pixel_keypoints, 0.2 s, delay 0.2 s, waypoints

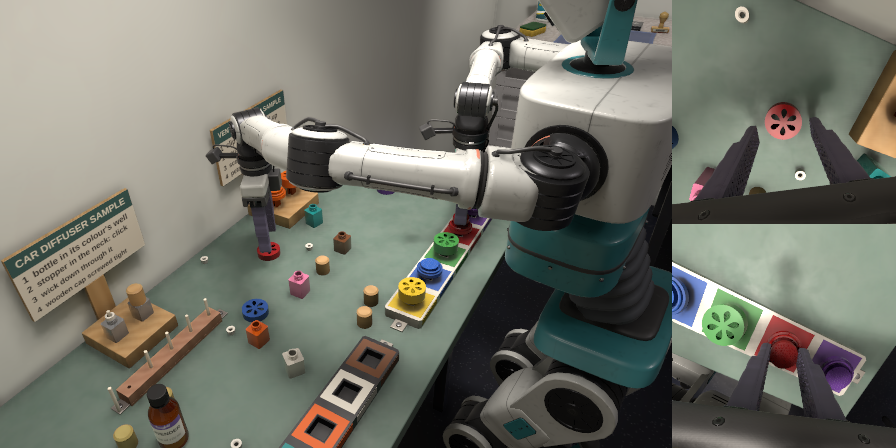R 270 -23 1159, 4 81 58, 24 -57 78, 33. L -149 26 1168, 6 82 57, 3 -57 82, 64. Base. Camera 1538, -5 -82 -58

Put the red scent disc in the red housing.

R629410500623491502624473498 L423453505434506505428540506 B500500500
